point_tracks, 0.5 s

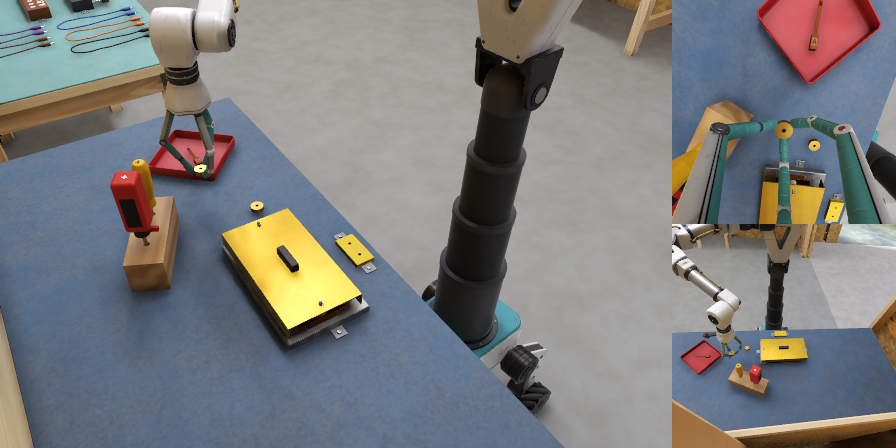R -278 -114 1191, 0 75 66, 99 -11 12, 22, tips 0 -17 199, 15 9 200, -15 9 199. Base. Camera 808, 0 -75 -67
0: (190.1, 116.8, 1.112)
1: (189.6, 168.6, 1.189)
2: (210.1, 166.7, 1.194)
3: (0.000, -0.017, 0.199)
4: (0.015, 0.009, 0.200)
5: (-0.015, 0.009, 0.199)
base: (0.000, 0.000, 0.000)

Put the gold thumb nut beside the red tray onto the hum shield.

0: (244.0, 138.4, 1.028)
1: (248.6, 195.6, 1.099)
2: (254.2, 187.1, 1.118)
3: (0.000, -0.006, 0.196)
4: (0.000, 0.000, 0.194)
5: (-0.001, 0.001, 0.194)
